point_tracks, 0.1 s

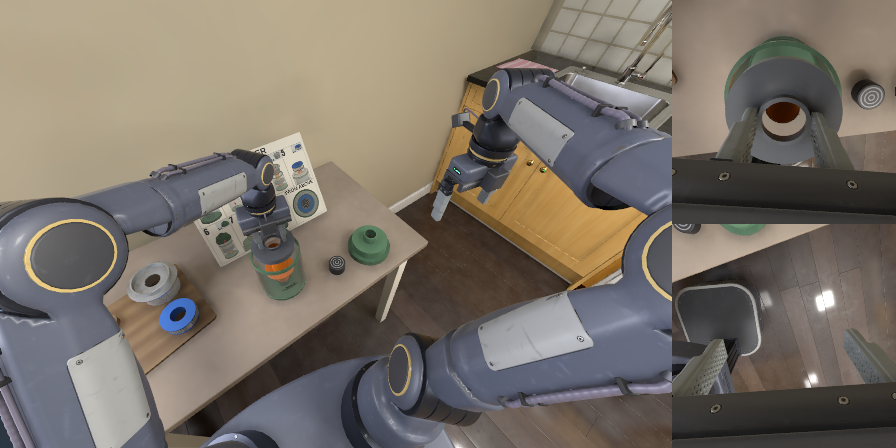R 258 -39 550, 0 65 76, 92 -30 26, 110. L -161 41 671, 0 64 77, 92 -31 25, 48. Base. Camera 748, 0 -65 -76
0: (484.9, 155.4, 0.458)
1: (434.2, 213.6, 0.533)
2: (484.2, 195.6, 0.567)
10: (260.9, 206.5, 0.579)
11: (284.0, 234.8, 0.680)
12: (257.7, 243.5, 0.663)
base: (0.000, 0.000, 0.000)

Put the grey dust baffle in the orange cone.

0: (484.7, 155.4, 0.459)
1: (434.1, 213.5, 0.533)
2: (484.1, 195.5, 0.567)
10: (262.1, 211.6, 0.591)
11: (283.2, 239.2, 0.691)
12: (260.4, 246.8, 0.675)
